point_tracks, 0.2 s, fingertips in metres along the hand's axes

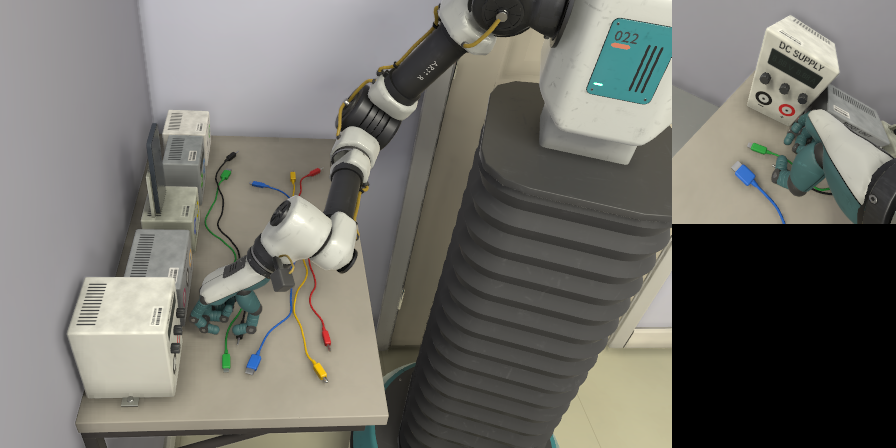R -174 175 942, -8 87 49, -100 -5 -8, 9, tips 17 30 106, 18 64 107, 6 43 74, -10 40 67, -21 39 60. Base. Camera 786, 9 -76 -65
0: (223.7, 271.0, 0.883)
1: (233.9, 334.2, 0.943)
2: (215.3, 333.7, 0.941)
3 thumb: (0.017, 0.030, 0.106)
4 index: (0.018, 0.064, 0.107)
5 middle: (0.006, 0.043, 0.074)
6 ring: (-0.010, 0.040, 0.067)
7 little: (-0.021, 0.039, 0.060)
base: (0.000, 0.000, 0.000)

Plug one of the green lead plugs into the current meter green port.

0: (223.6, 280.3, 0.881)
1: (234.3, 341.0, 0.945)
2: (215.6, 341.1, 0.942)
4 index: (0.017, 0.064, 0.107)
